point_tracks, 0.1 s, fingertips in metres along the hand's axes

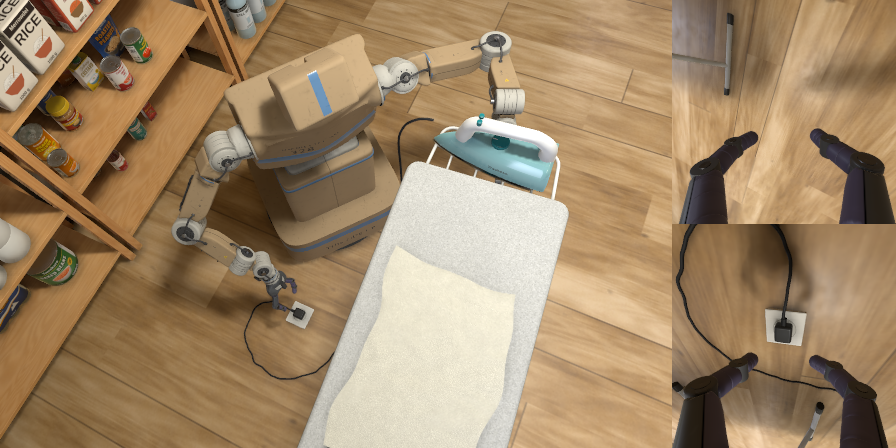R -172 274 1953, 32 59 74, 44 -78 44, 59, tips 0 -38 146, 0 37 147. L 512 -147 1725, 12 63 77, 11 -78 62, 60, tips 0 39 146, 0 -38 147. Camera 2013, -10 -39 -91
0: (274.4, 281.3, 1.864)
1: (282.5, 307.5, 1.935)
2: (293.0, 289.1, 1.970)
3 thumb: (0.000, -0.038, 0.146)
4 index: (0.000, 0.037, 0.147)
10: (498.4, 149.9, 1.633)
11: (493.2, 168.5, 1.750)
12: (495.2, 186.5, 1.700)
13 thumb: (0.000, 0.039, 0.146)
14 index: (0.000, -0.038, 0.147)

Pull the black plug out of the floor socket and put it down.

0: (277.4, 285.5, 1.887)
1: (286.2, 309.8, 1.960)
2: (294.9, 294.5, 1.990)
3 thumb: (0.000, -0.033, 0.146)
4 index: (0.000, 0.033, 0.147)
10: (498.3, 150.1, 1.633)
11: (493.1, 168.6, 1.750)
12: (495.1, 186.6, 1.701)
